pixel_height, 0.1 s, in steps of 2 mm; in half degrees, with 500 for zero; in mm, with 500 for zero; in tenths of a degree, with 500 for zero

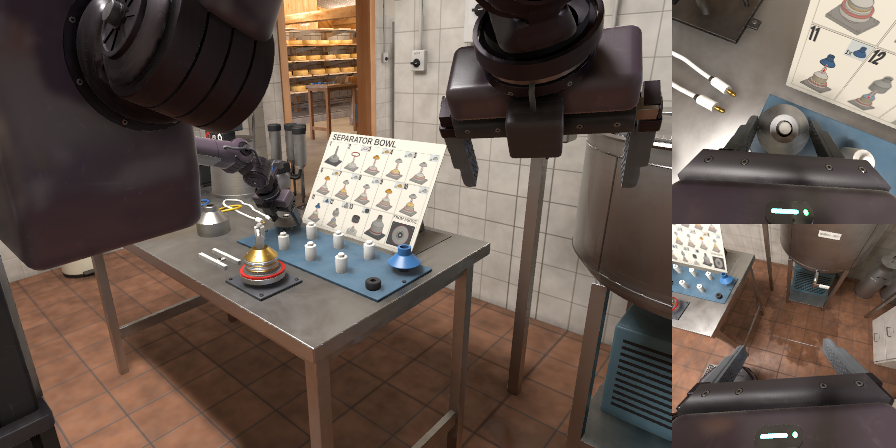R 169 96 379, 36 73 58, 89 -8 -45, 110. L -164 451 1306, 26 82 51, 89 0 -46, 73. Base. Camera 1250, -1 34 94, 100 4 0

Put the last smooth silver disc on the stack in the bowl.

R543169577 L286216404500500500497 B500500500
